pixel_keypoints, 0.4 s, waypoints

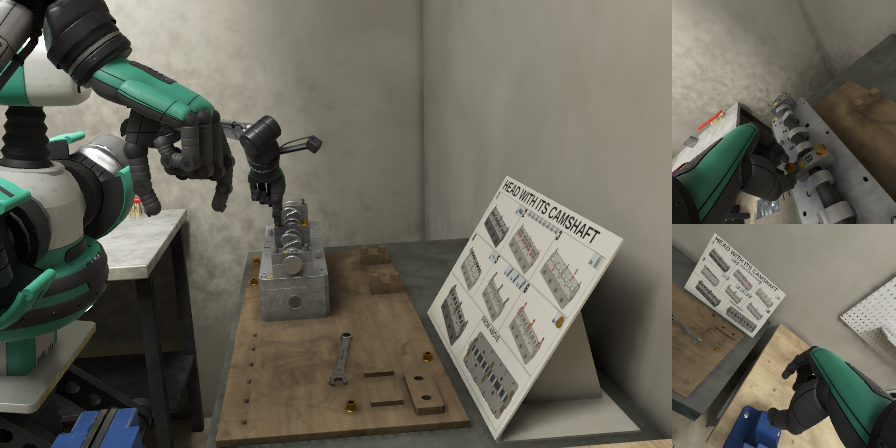R -144 -23 604, 5 97 25, 100 -6 6, 30, tips 15 16 125, 15 78 126, 6 44 74, -10 40 66, -22 39 59. L -125 -15 1350, 5 95 31, 6 30 -95, 7, tips 15 -31 125, 16 -63 126, 7 -43 72, -10 -40 64, -22 -39 58. Base. Camera 1341, -5 -97 -26

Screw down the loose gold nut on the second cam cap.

R336269501321464500378459501t500500500m500500500r500500500l500500500 L437407501441491503441486498t500494500i500506500m500500501r500500502l500500502 B500500500
